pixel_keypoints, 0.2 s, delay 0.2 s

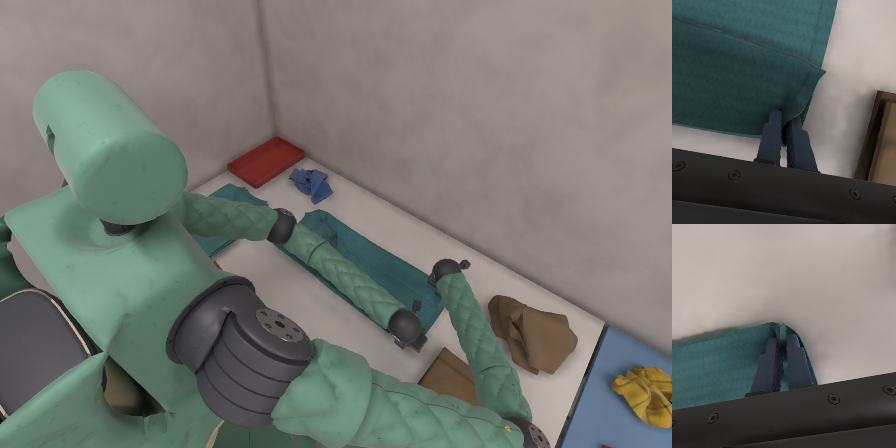R 384 242 1287, 23 45 86, 75 48 -45, 9. L 234 369 1169, 23 45 86, 75 48 -45, 8. Base. Camera 1124, 0 -68 -73

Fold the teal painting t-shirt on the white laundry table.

R606584505603598502608602506 L566658507571671508567666504 B500500500
